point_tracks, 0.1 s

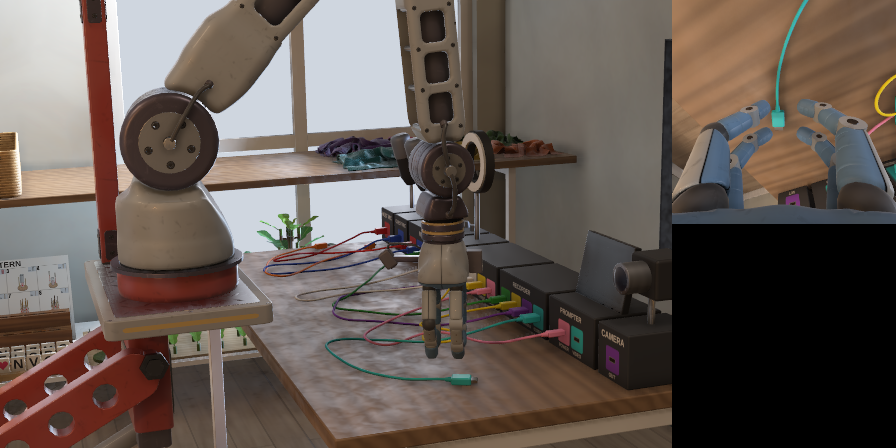R 155 168 1517, 5 98 20, 17 -20 96, 29, tips 18 -23 147, 18 23 147, -18 23 147, -18 -23 147. Base. Camera 527, -3 -98 -20
0: (442.7, 259.1, 1.493)
1: (443.7, 347.5, 1.493)
2: (446.3, 336.6, 1.541)
3: (0.018, -0.023, 0.147)
4: (0.018, 0.023, 0.147)
5: (-0.018, 0.023, 0.147)
6: (-0.018, -0.023, 0.147)
base: (0.000, 0.000, 0.000)

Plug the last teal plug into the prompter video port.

0: (440.2, 270.3, 1.489)
1: (441.3, 358.9, 1.489)
2: (443.9, 347.7, 1.536)
